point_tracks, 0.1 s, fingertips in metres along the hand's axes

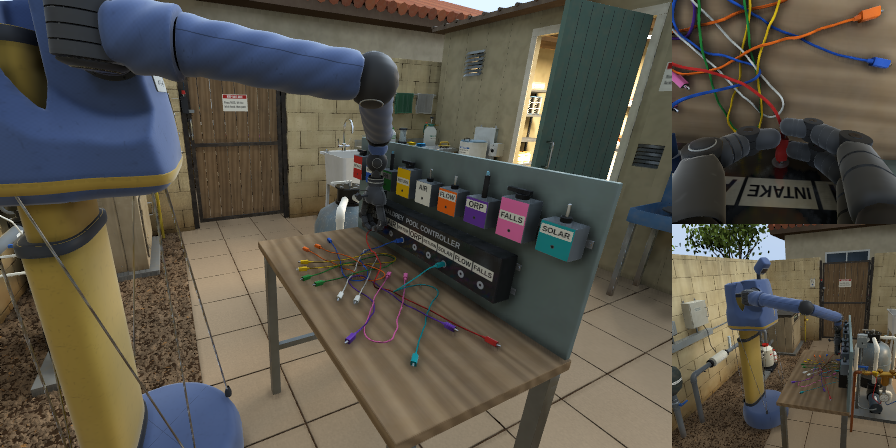R 142 23 1314, -2 94 33, -44 -31 84, 2, tips 0 -15 159, 15 4 161, -15 13 161. Base. Camera 550, 2 -94 -33
0: (373.5, 198.9, 1.274)
1: (373.2, 229.7, 1.304)
2: (370.2, 227.9, 1.323)
3 thumb: (0.000, -0.015, 0.159)
4 index: (0.015, 0.004, 0.161)
5 middle: (-0.015, 0.013, 0.161)
base: (0.000, 0.000, 0.000)

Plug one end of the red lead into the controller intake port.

0: (374.6, 198.7, 1.274)
1: (374.1, 229.4, 1.306)
2: (371.4, 227.7, 1.323)
3 thumb: (0.000, 0.005, 0.145)
4 index: (0.015, -0.012, 0.149)
5 middle: (-0.015, -0.007, 0.149)
